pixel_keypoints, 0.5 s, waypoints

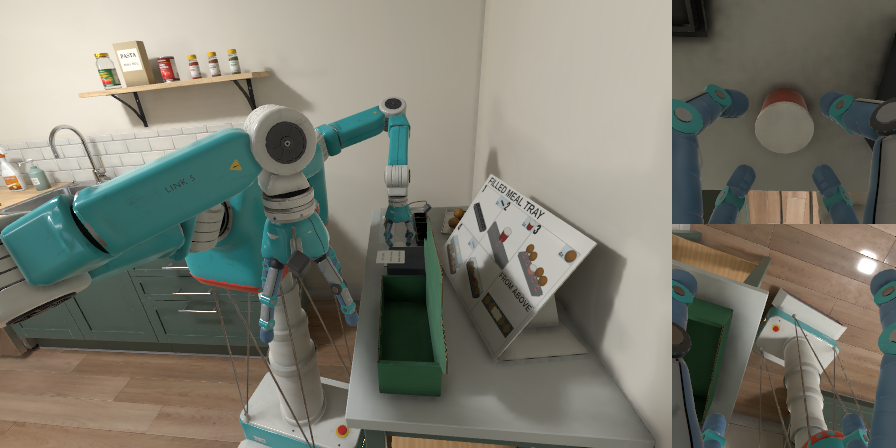R -40 101 447, 10 90 42, -82 -17 55, 126, tips 0 -73 123, 72 0 123, 0 72 123, -72 0 123. L 207 50 1090, 10 90 42, 61 28 -74, 62, tips 0 38 123, 38 0 123, 0 -38 123, -38 0 123. Base. Camera 584, -11 -90 -42

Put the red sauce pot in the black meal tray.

R455490499515637499431590499i500500500r500500500 L561482511568536517555526504t500490500i491500500m500509500r509500500 B500500500
